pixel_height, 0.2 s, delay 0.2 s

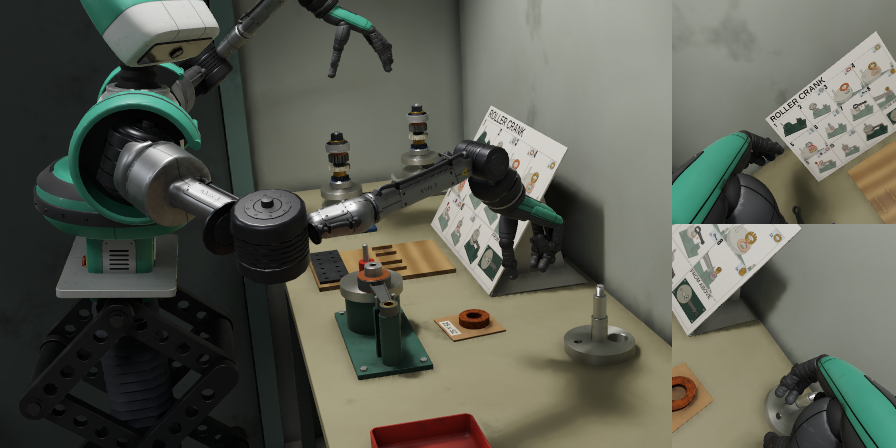R 253 516 1249, -1 100 1, 84 0 55, 38, tips 15 20 124, 24 73 125, 6 74 125, -10 40 66, -22 39 59. L 27 276 1799, 1 100 -1, -99 0 -15, 96, tips 15 12 123, 21 -106 124, 4 -106 125, -13 -107 122, -28 -104 102. Base. Camera 660, -3 32 95, 100 8 0

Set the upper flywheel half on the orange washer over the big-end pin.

R588270133499518499501t500500500i500500500m500500500r500500500l500499500 L359068384 B500500500
